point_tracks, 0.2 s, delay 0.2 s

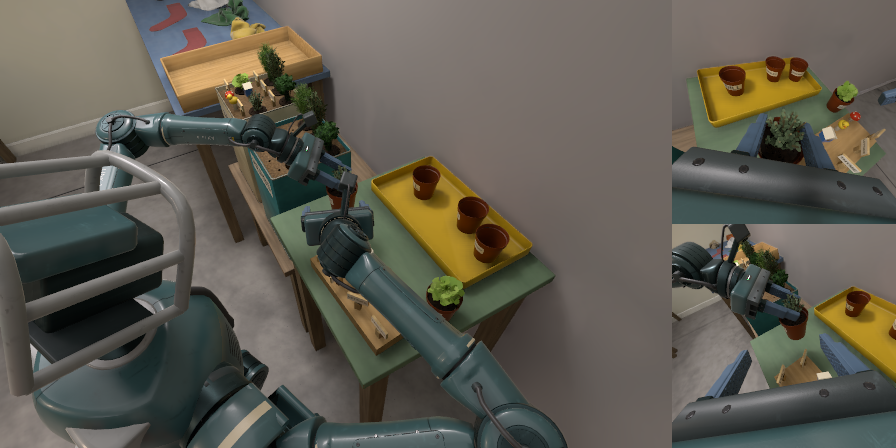R -1 -27 736, -6 -31 95, 99 -10 3, 95. L 18 -103 862, 86 42 30, -14 75 -65, 46. Base. Camera 770, -5 -66 -75
0: (338.6, 229.3, 0.622)
1: (304.5, 212.0, 0.734)
2: (363.9, 205.9, 0.738)
10: (295.6, 152.2, 0.826)
11: (340.9, 187.4, 0.840)
12: (344.5, 167.9, 0.884)
base: (0.000, 0.000, 0.000)

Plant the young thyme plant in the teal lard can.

0: (338.7, 229.3, 0.622)
1: (304.6, 212.0, 0.734)
2: (364.0, 205.9, 0.738)
10: (288.1, 144.2, 0.764)
11: (330.4, 189.4, 0.765)
12: (341.8, 170.0, 0.803)
